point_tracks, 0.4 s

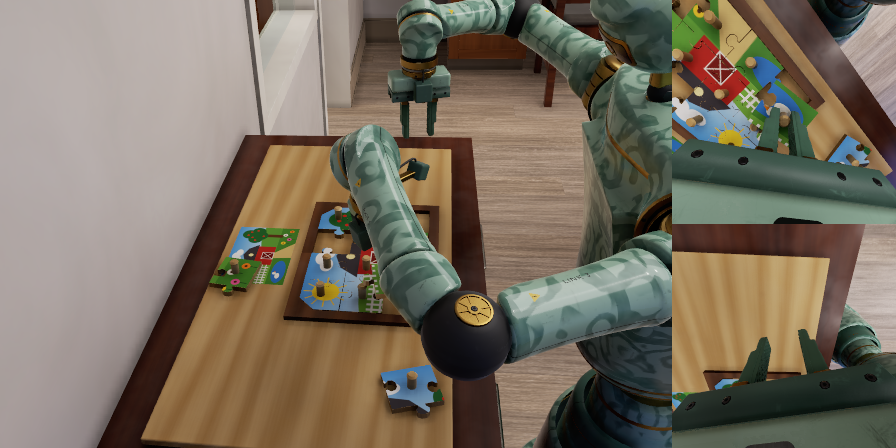R 162 -186 1359, 5 82 57, 99 -12 8, 38. L 88 68 1033, 24 73 64, 47 49 -74, 13. Base. Camera 1655, -5 -82 -57
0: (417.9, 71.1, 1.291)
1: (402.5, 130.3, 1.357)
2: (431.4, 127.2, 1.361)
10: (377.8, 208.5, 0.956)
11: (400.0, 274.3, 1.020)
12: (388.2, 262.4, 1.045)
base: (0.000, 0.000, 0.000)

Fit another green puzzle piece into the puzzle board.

0: (417.8, 71.1, 1.291)
1: (402.4, 130.4, 1.357)
2: (431.3, 127.2, 1.361)
10: (387.1, 219.2, 0.983)
11: (406.4, 282.2, 1.048)
12: (401.5, 274.3, 1.064)
